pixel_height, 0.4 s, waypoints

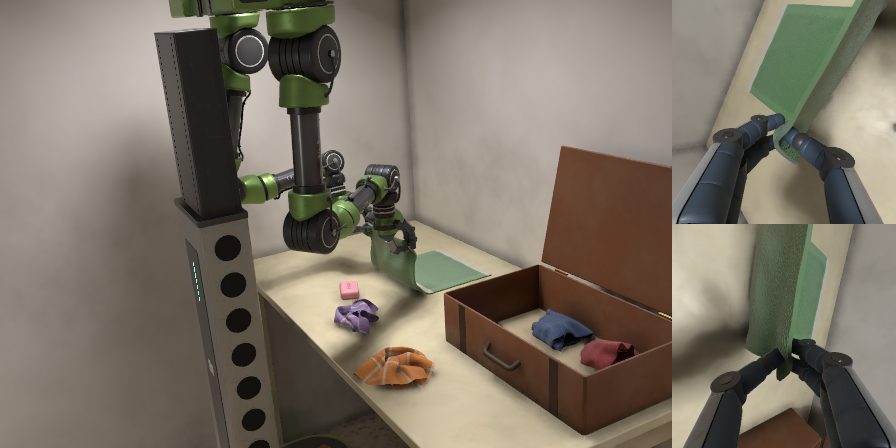R 141 660 1762, 45 77 45, 55 -63 55, 0, tips 0 -6 145, 12 7 148, -12 5 148. L 42 660 1956, 62 76 19, -49 57 -66, 0, tips 0 4 144, 12 -8 147, -12 -5 147. Base. Camera 815, -3 31 95, 100 9 0

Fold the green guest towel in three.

R407255124495500505501t500521488i500482491m500481490 L369236124496501508501t500478487i500518491m500518491 B500500500
